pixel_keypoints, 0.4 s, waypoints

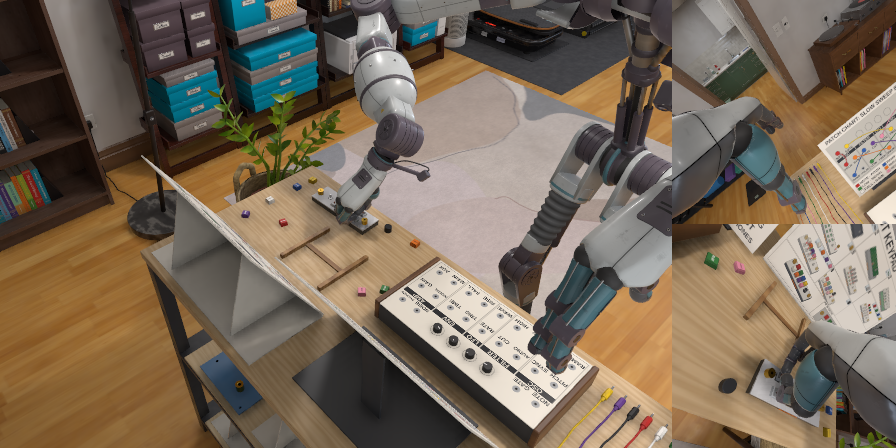R 43 -20 1397, -9 47 88, -80 49 -35, 0, tips 24 47 132, 28 65 134, 9 55 83. L 268 95 575, 1 75 66, 86 -35 38, 119, tips 22 14 152, 30 -130 154, 6 -130 154. Base. Camera 936, -1 -75 -66

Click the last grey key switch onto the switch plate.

R521448500519481501511489499t502505498i500497499m500500496 L797507500 B500500500
